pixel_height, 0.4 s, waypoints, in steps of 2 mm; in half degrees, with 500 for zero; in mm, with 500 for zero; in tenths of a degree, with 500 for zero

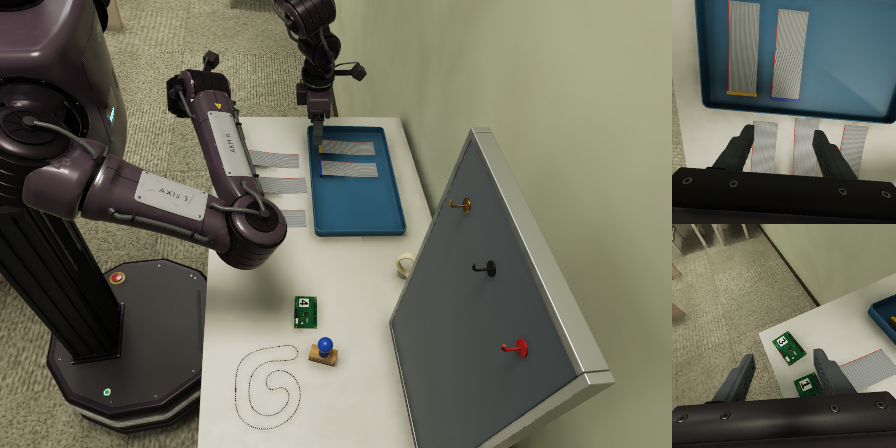R -202 692 872, 12 68 72, 97 7 -22, 66. L 25 692 829, 4 100 0, 10 0 -100, 66. Base. Camera 1608, 8 78 62, 99 -10 0

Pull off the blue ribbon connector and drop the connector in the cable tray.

done
